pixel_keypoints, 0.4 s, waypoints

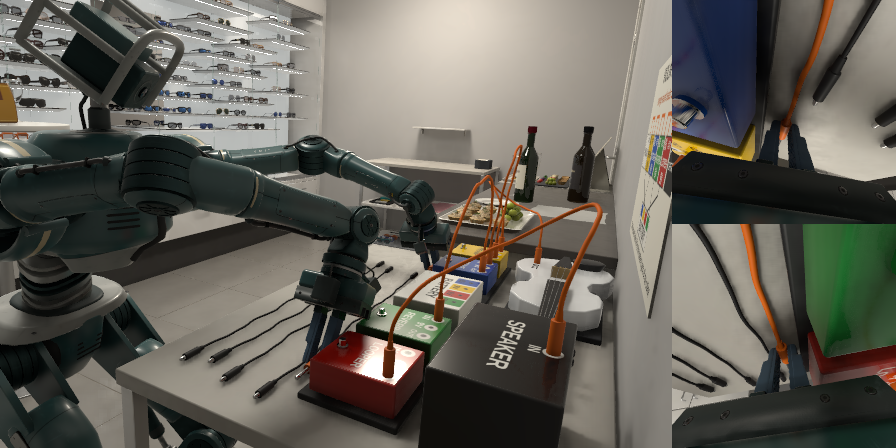R -28 195 697, -29 93 -24, 87 14 -47, 12. L 235 101 1169, 27 77 58, -87 -5 48, 13. Base. Camera 1179, 4 -97 -22

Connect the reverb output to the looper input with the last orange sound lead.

R501568498472681495483687503 L585496498589552495596552500 B500500500
